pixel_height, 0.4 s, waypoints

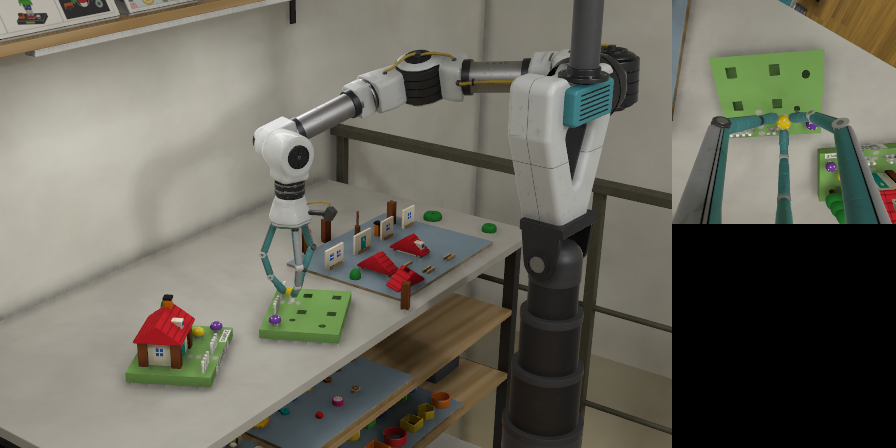R -89 922 1955, 0 100 0, -67 1 -75, 19, tips 0 -16 199, 13 7 199, -14 8 199. Base. Camera 1001, 0 37 93, 100 0 0

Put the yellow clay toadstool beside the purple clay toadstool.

R291303058499500500485t500505498i495497499m506497498 B500500500
